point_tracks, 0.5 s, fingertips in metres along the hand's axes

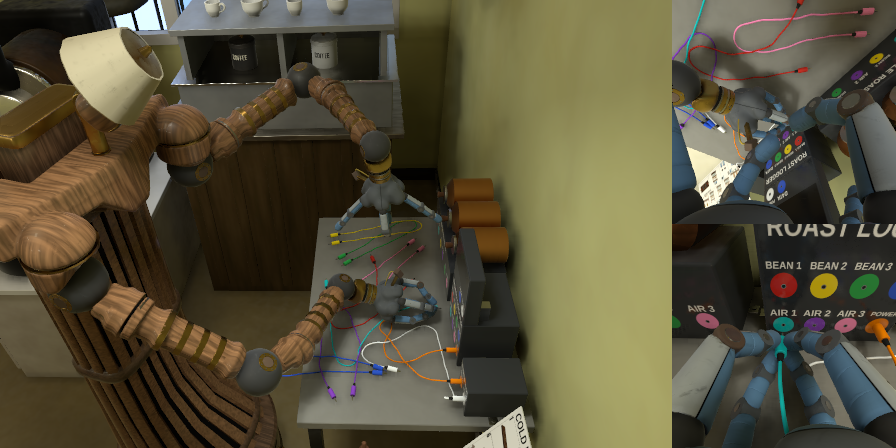R 285 255 1662, 96 24 16, -23 97 -11, 8, tips 0 -19 178, 14 -1 178, 1 9 179, -13 0 178. L 154 10 1615, 18 76 63, 9 -65 76, 22, tips 0 21 163, 146 0 157, 0 -21 163, -146 0 158. Base. Camera 1328, -5 -77 -64
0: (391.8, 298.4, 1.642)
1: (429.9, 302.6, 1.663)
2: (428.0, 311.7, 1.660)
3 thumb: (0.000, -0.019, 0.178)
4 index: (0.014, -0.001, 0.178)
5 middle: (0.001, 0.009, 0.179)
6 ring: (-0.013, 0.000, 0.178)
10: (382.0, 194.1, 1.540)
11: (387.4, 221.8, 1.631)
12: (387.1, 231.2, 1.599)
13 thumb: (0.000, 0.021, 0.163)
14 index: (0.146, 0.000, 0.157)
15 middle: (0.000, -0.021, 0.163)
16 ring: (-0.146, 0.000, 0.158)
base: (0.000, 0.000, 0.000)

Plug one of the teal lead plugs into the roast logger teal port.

0: (400.0, 301.7, 1.644)
1: (437.9, 306.1, 1.666)
2: (436.7, 312.6, 1.663)
3 thumb: (0.001, -0.010, 0.173)
4 index: (0.001, -0.003, 0.171)
5 middle: (0.002, -0.002, 0.172)
6 ring: (-0.004, -0.001, 0.173)
10: (382.1, 194.1, 1.540)
11: (387.5, 221.8, 1.631)
12: (387.2, 231.1, 1.599)
14 index: (0.147, 0.000, 0.156)
